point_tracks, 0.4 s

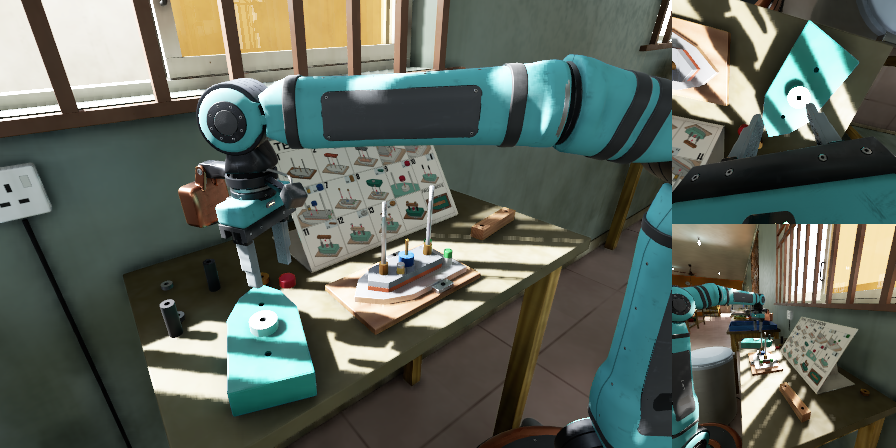R -100 65 562, 9 90 43, -49 41 -77, 60. Camera 448, -5 -89 -44
0: (254.3, 191.8, 0.510)
1: (284.6, 253.4, 0.592)
2: (251.3, 279.9, 0.531)

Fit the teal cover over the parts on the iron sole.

0: (245.1, 217.3, 0.504)
1: (275.6, 276.5, 0.586)
2: (237.2, 304.1, 0.528)
